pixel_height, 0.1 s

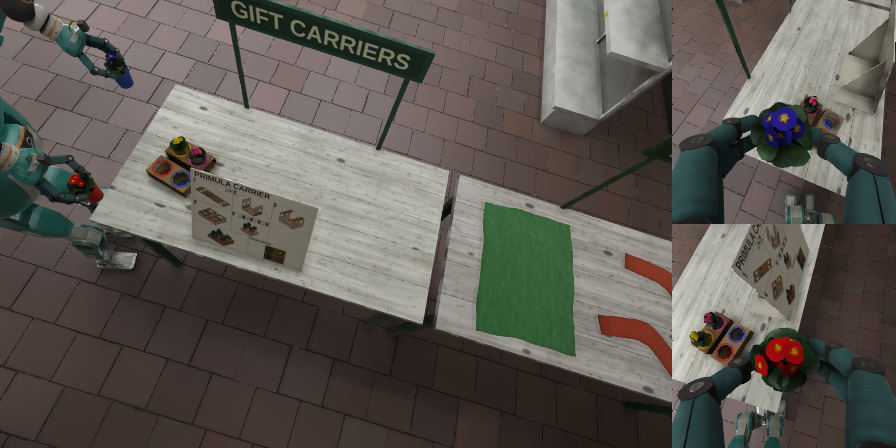R -579 865 425, 54 84 3, 3 2 -100, 51, tips 0 -34 145, 12 33 147, -12 35 146. L -592 863 843, 64 77 3, 5 -1 -100, 52, tips 0 35 145, 12 -35 147, -12 -34 147. Base. Camera 1240, 11 92 37, 99 -12 0

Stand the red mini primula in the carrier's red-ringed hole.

R080184375500500500485t500509498i500495499m500491499 L113066377500500500485t500490498i500507499m500507499 B504514492
